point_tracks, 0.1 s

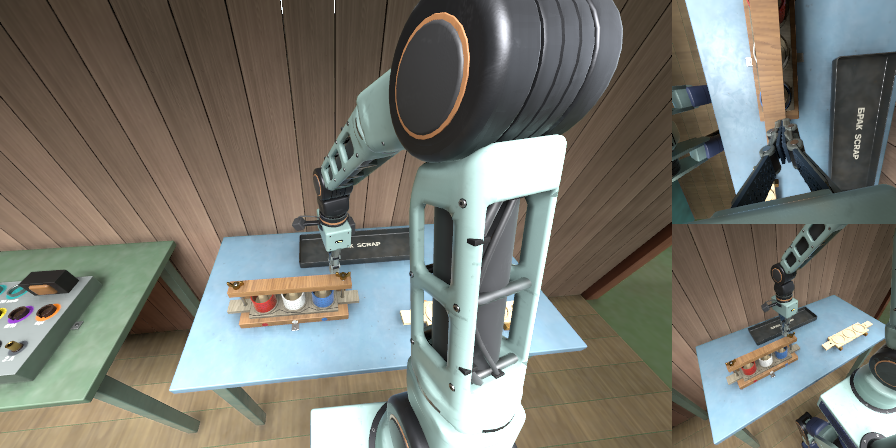R -6 121 676, 0 74 67, -28 -64 71, 0. Base. Camera 717, 0 -74 -67
0: (332.6, 236.0, 0.595)
1: (334.0, 268.7, 0.668)
2: (332.1, 263.2, 0.683)
base: (0.000, 0.000, 0.000)

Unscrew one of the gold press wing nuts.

0: (332.2, 237.7, 0.586)
1: (333.6, 270.7, 0.660)
2: (331.7, 265.1, 0.674)
